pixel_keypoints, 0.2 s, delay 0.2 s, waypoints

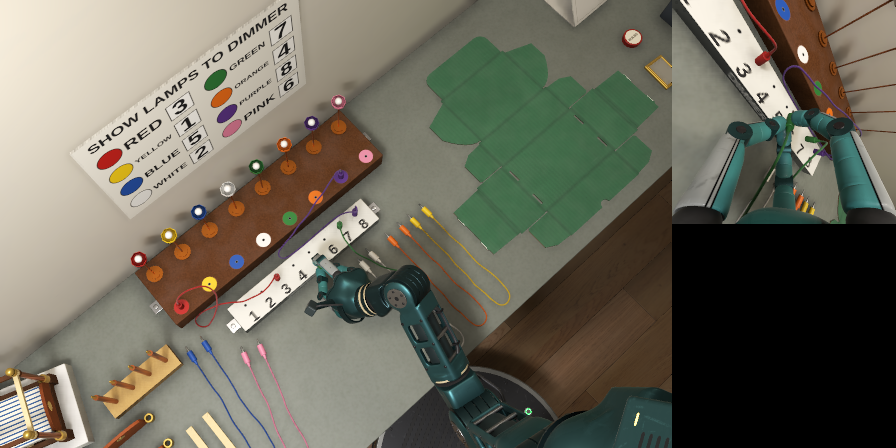R -26 90 1394, -50 -36 79, 44 -89 -13, 4, tips 0 -5 151, 16 9 152, -6 4 151. Base. Camera 2211, 0 -30 -96

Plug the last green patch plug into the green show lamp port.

R517605494481578496491552494t500522485i472483480m527484477 B500500500
